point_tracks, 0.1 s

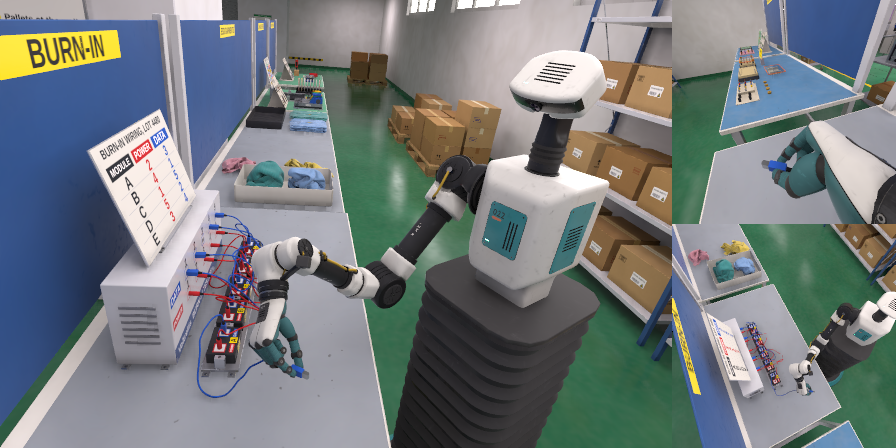R -83 281 790, 50 87 6, -52 35 -78, 1, tips 16 34 124, 16 55 126, 7 45 63, -10 43 55, -22 42 50. Base. Camera 1619, 8 -89 -44
0: (261.3, 314.4, 0.783)
1: (295.7, 363.6, 0.798)
2: (289.3, 370.3, 0.781)
3: (0.016, 0.034, 0.124)
4: (0.016, 0.055, 0.126)
5: (0.007, 0.045, 0.063)
6: (-0.010, 0.043, 0.055)
7: (-0.022, 0.042, 0.050)
base: (0.000, 0.000, 0.000)

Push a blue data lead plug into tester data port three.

0: (249.1, 293.2, 0.793)
1: (286.7, 341.5, 0.796)
2: (279.4, 347.7, 0.783)
3: (0.017, 0.054, 0.117)
4: (0.020, 0.036, 0.117)
7: (-0.021, 0.041, 0.051)
